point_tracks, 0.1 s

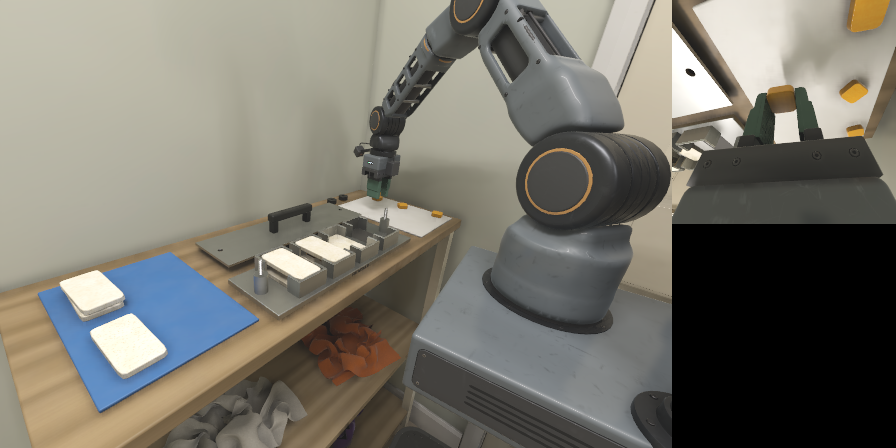R 115 -88 867, -8 92 39, 71 -23 67, 27. Base. Camera 1164, 7 -92 -38
0: (382.6, 147.3, 0.821)
1: (371.3, 192.5, 0.852)
2: (381.8, 189.8, 0.883)
base: (0.000, 0.000, 0.000)

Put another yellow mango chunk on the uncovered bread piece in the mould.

0: (378.5, 146.4, 0.773)
1: (366.9, 194.3, 0.804)
2: (377.8, 191.5, 0.835)
